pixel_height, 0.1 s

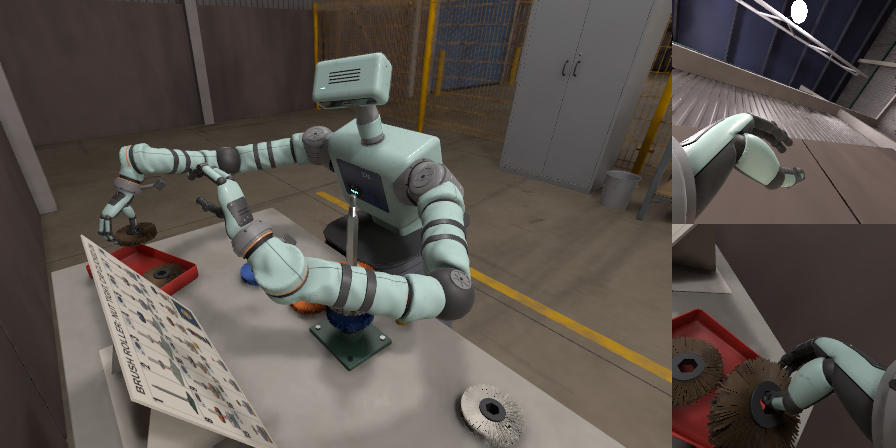R -552 463 815, 2 100 1, -57 2 -82, 31, tips 14 17 104, 20 61 105, 5 60 104. L -222 222 546, -86 0 52, 0 100 0, 31, tips 13 -17 104, 20 -61 105, 6 -61 105. Base. Camera 585, 0 46 89, 100 0 0

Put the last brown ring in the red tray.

R115241099500495502485t501524493i498487497m500491497 L199188363500500500501t500501500i500501500m500500500 B500500500
